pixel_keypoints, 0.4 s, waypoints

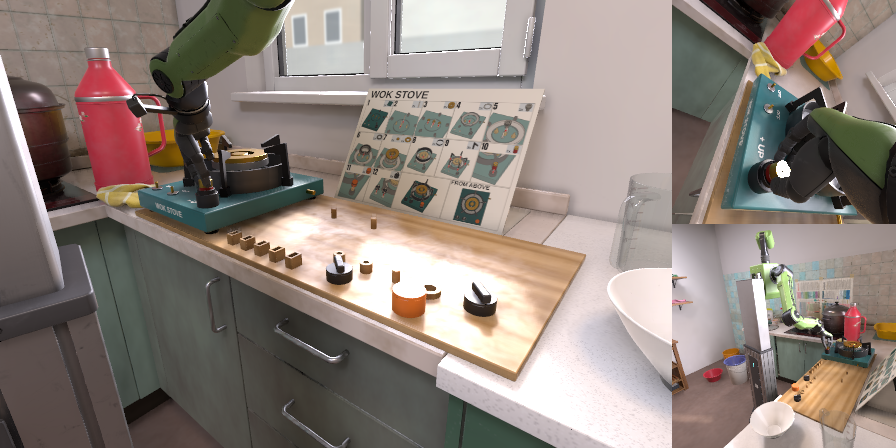R -258 -88 766, 22 89 41, -47 -27 84, 19, tips 14 28 124, 23 61 125, 6 63 125, -10 43 56. Base. Camera 1097, -2 -94 -35

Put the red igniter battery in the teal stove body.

R345346503369438512367435495t501514496i499494498m500494498r500500500 B500500500
